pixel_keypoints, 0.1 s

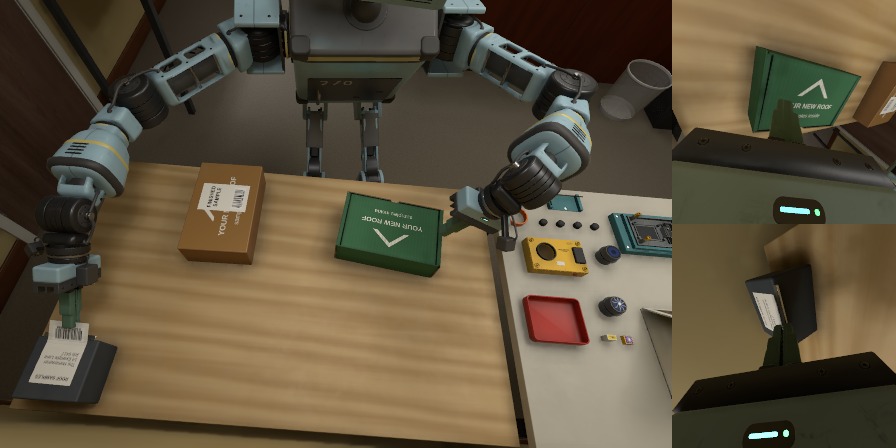R -516 188 676, -7 99 13, 1 -13 99, 1. L 240 13 760, -45 40 80, -88 -35 -32, 0. Base. Camera 805, 5 -47 -88

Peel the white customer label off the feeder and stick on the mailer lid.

R235557508236647516241642507 L651472499603505498612512501 B500500500
